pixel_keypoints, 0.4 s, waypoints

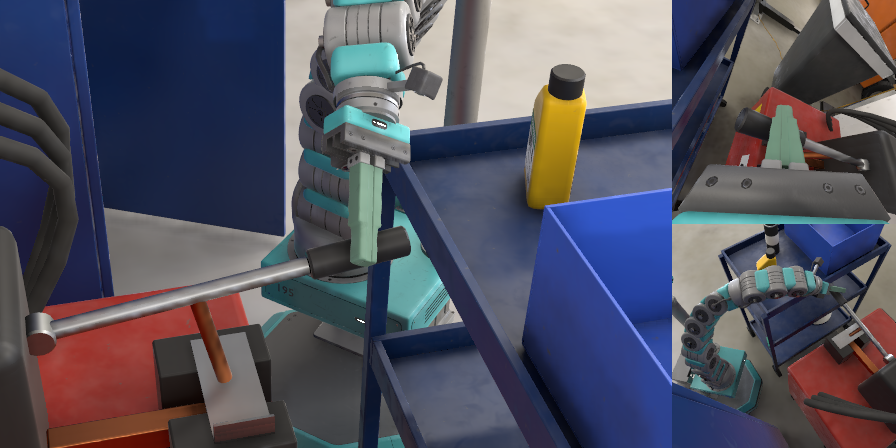R 26 26 1069, -4 93 -36, -81 -23 -53, 0. Camera 929, 3 -80 -60

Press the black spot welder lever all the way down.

R533393510538565512521559512
